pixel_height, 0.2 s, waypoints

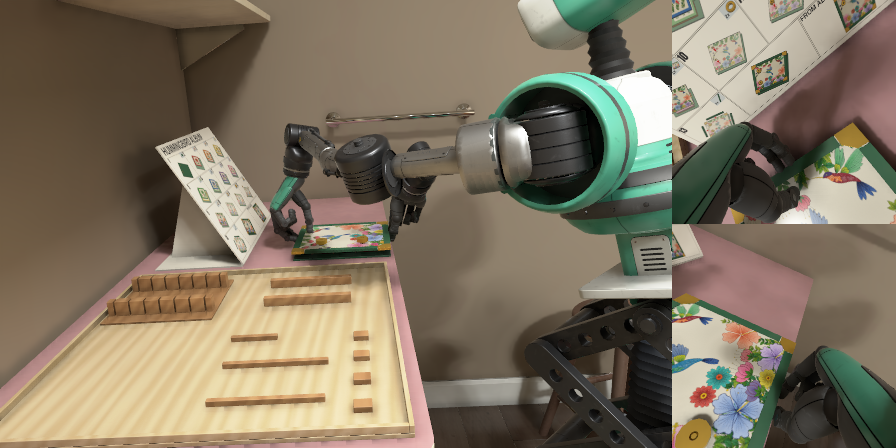R 103 365 1246, -29 96 3, 8 -1 100, 2, tips 13 35 123, 16 60 125, 6 44 74, -10 40 65, -21 39 58. L -103 349 1257, 39 92 -2, 92 -39 -5, 24, tips 15 -29 124, 25 -68 126, 7 -68 126, -10 -40 66, -21 -39 59. Base. Camera 385, -2 26 97, 100 7 0

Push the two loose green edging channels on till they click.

R392232022500499502498t503507498i502490497m500500497r500500497l500500498 L303231033501501497484t500501501i497516496m499517494r500500500l499500500 B500500500
